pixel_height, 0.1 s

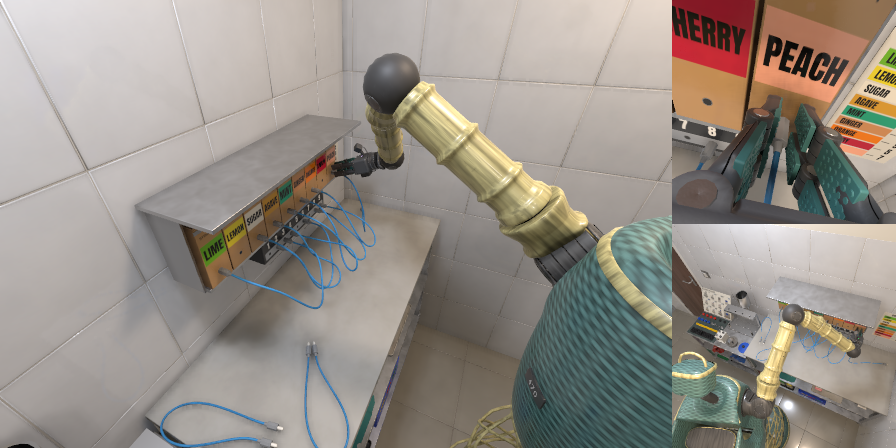R -3 538 1153, -83 37 42, 45 0 89, 16. Base. Camera 919, -1 57 82, 100 2 0

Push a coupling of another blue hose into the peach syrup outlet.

R338168380500500500484 B500500500
